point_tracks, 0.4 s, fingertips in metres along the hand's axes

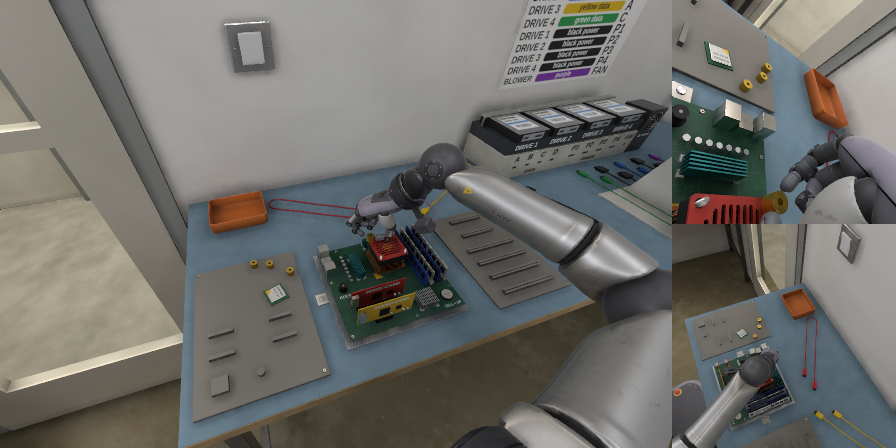R 67 28 593, 0 74 67, -93 -24 27, 11, tips 14 23 91, 14 56 92, 5 37 62, -9 34 55. Base. Head -30 42. Camera 478, 0 -74 -67
0: (373.9, 187.0, 0.513)
1: (376.5, 239.0, 0.589)
2: (361.3, 235.1, 0.597)
3 thumb: (0.014, 0.023, 0.091)
4 index: (0.014, 0.056, 0.092)
5 middle: (0.005, 0.037, 0.062)
6 ring: (-0.009, 0.034, 0.055)
base: (0.000, 0.000, 0.000)
head: (-0.525, 0.732)

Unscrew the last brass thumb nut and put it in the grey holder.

0: (374.4, 188.0, 0.514)
1: (375.0, 239.3, 0.591)
2: (363.6, 236.4, 0.597)
3 thumb: (0.015, 0.028, 0.091)
4 index: (0.015, 0.049, 0.092)
5 middle: (0.005, 0.037, 0.061)
head: (-0.527, 0.732)
